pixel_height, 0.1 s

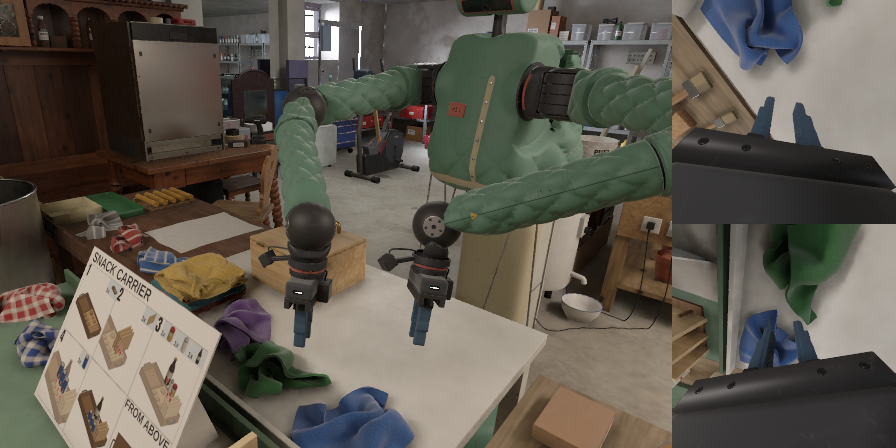R -52 481 705, -6 99 -12, 20 13 97, 27. L 162 479 712, -13 97 -22, -2 22 98, 27. Camera 616, 1 35 94, 100 -2 0

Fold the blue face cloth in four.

R303345118497505501500 L409341120494515499500
